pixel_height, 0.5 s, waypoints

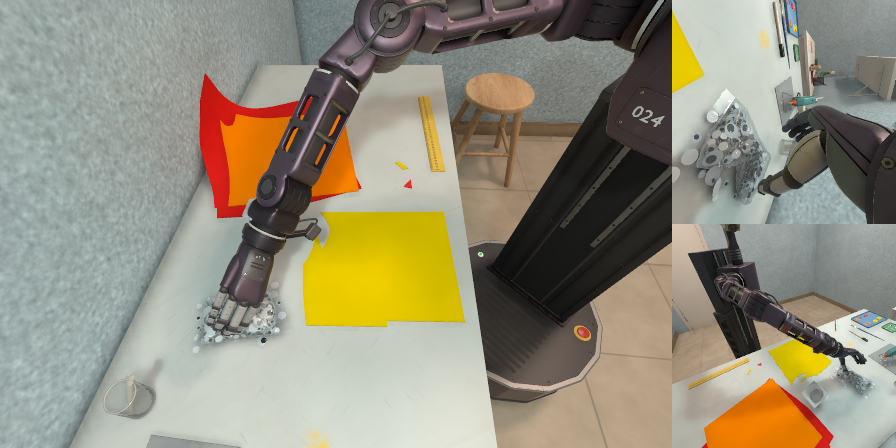R -192 490 213, -61 79 -7, 4 -6 -100, 70, tips 13 -2 104, 18 80 105, 3 81 105, -10 81 103, -23 81 89. Camera 564, -5 80 60, 100 6 0

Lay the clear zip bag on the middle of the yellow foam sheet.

R242312028501500500499t500500500i500500500m500500500r500500500l499500500
